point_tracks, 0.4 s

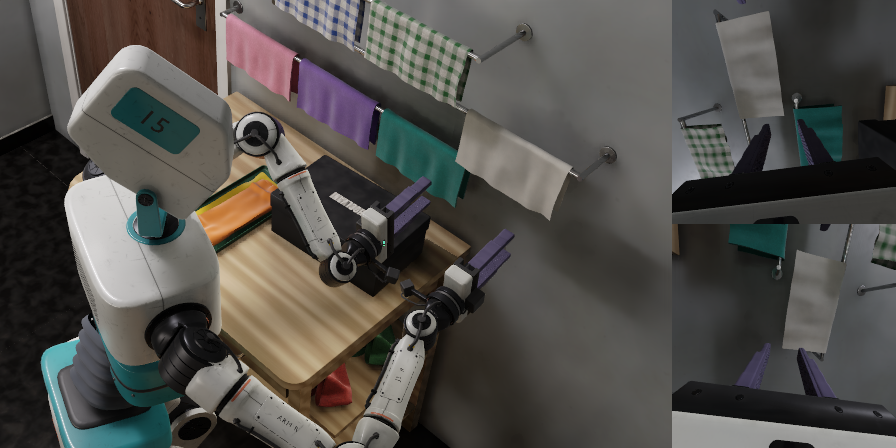R 328 43 1704, 68 -58 45, -3 -63 -78, 50. L 179 -63 1798, 68 -58 44, 4 63 77, 50. Base. Camera 1480, 7 -71 -70
0: (465.5, 283.1, 1.650)
1: (501.1, 256.1, 1.731)
2: (505.3, 234.1, 1.677)
10: (383.9, 226.6, 1.745)
11: (421.5, 203.4, 1.825)
12: (422.8, 181.0, 1.771)
base: (0.000, 0.000, 0.000)

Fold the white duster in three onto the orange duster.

0: (476.7, 280.8, 1.687)
1: (514.4, 244.4, 1.747)
2: (513.6, 227.5, 1.688)
10: (395.0, 226.8, 1.783)
11: (433.7, 194.8, 1.844)
12: (430.4, 176.9, 1.785)
